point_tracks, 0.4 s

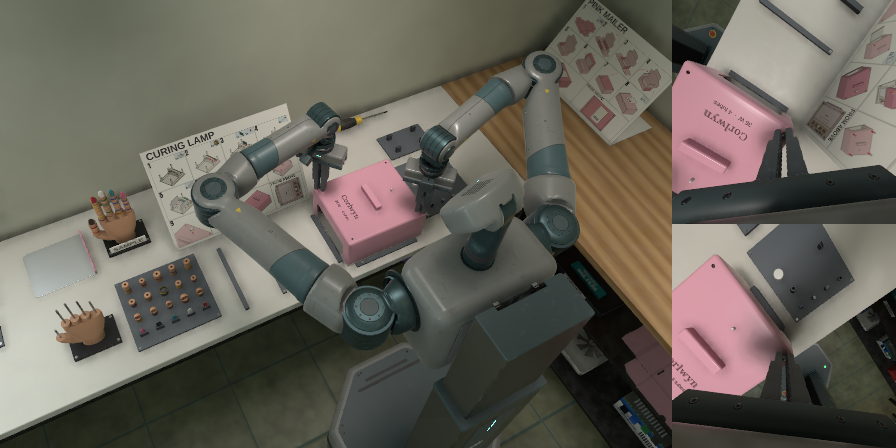R 236 -46 1669, -4 57 82, 96 26 -13, 8. L -44 -110 1701, -4 56 83, -94 -30 16, 8. Base. Camera 1464, 4 -57 -82
0: (427.5, 179.1, 1.570)
1: (415.4, 205.1, 1.671)
2: (425.1, 207.6, 1.667)
10: (320.4, 156.1, 1.602)
11: (314.8, 182.5, 1.703)
12: (324.1, 185.4, 1.699)
base: (0.000, 0.000, 0.000)

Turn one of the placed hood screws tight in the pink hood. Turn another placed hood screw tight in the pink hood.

0: (427.4, 178.6, 1.571)
1: (413.2, 202.8, 1.674)
2: (427.2, 209.2, 1.664)
10: (320.8, 156.2, 1.602)
11: (313.7, 181.0, 1.706)
12: (326.5, 187.7, 1.694)
